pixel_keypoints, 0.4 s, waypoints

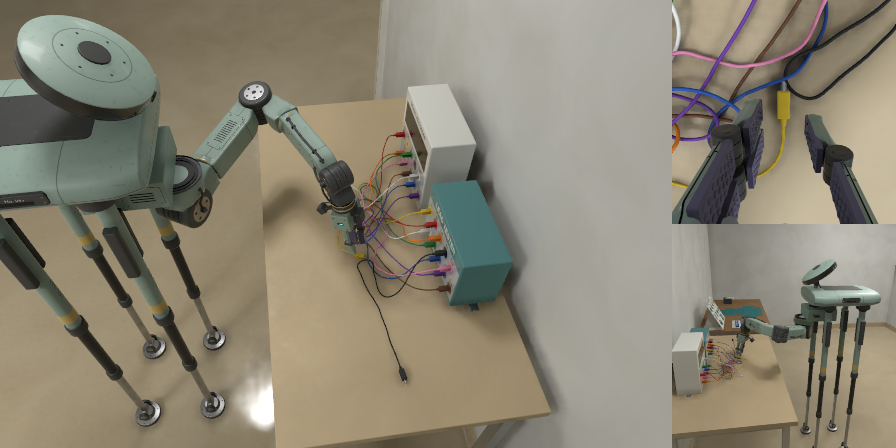R 54 54 1405, 22 70 68, -39 70 -59, 34. Base. Camera 1175, 0 -64 -77

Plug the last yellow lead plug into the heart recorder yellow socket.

R509495522520530519515546523 B500500500
